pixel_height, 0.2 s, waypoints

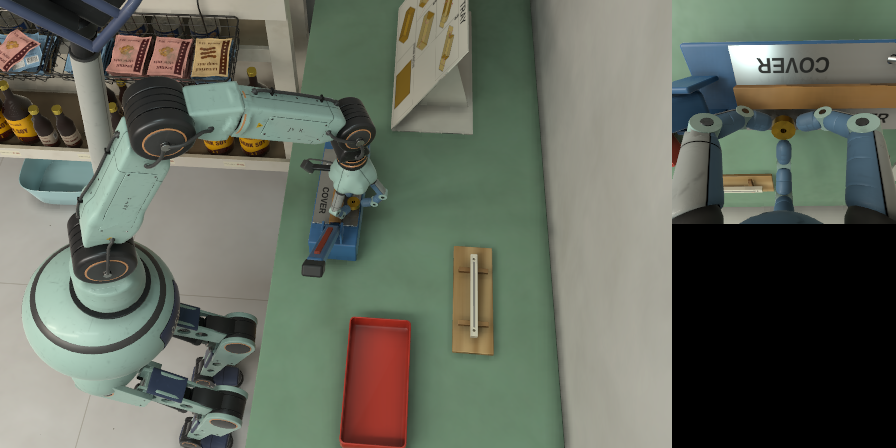R -8 1254 848, 0 100 -1, 62 1 79, 31, tips 0 -24 133, 20 12 133, -20 11 132. Base. Camera 1334, -3 84 54, 100 4 0

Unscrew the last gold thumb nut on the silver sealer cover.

R353203080500556500499t500500500i500500500m500499500 B500500500
